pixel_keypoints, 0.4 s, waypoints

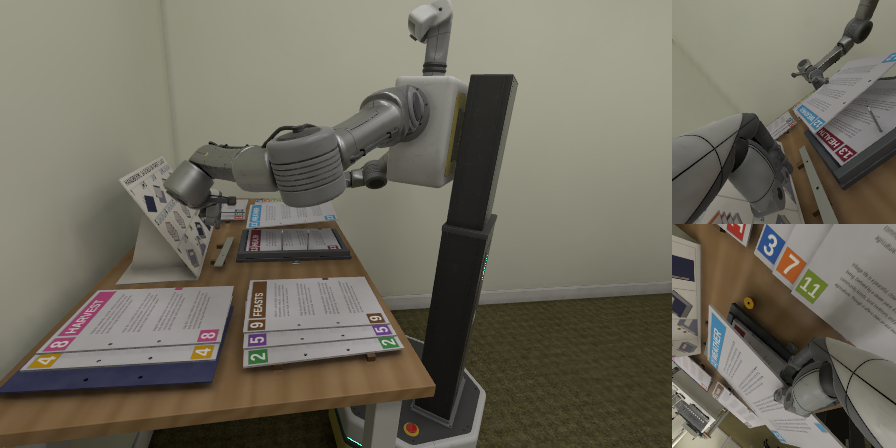R -148 -81 1248, 20 25 -95, -16 96 22, 0, tips 18 47 133, 23 63 135, 7 60 134, -11 46 60. L -330 4 917, -10 76 64, 11 65 -75, 0, tips 22 -47 87, 19 -51 134, 6 -47 80, -11 -43 72. Base. Camera 1180, 6 -95 -31

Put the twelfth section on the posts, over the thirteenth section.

R457459481461465480459472480t501535479i499482493m498484491r500500500 L374447500t500500500i500500500m500501501r500500500 B500500500
